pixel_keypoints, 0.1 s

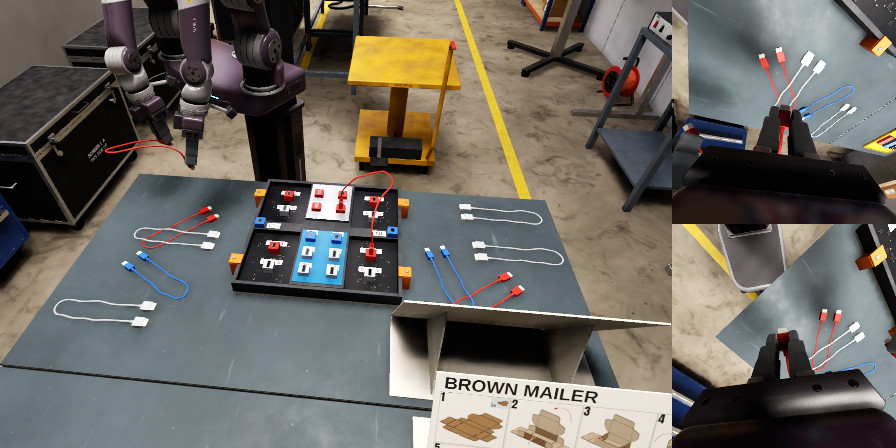R -484 -244 1185, 17 70 69, 81 30 -51, 17. L -374 -171 1086, -23 83 50, 22 54 -81, 17. Base. Camera 837, 0 -72 -69

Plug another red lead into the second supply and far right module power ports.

R308311487322372478327374486 L360331489352400493353395480
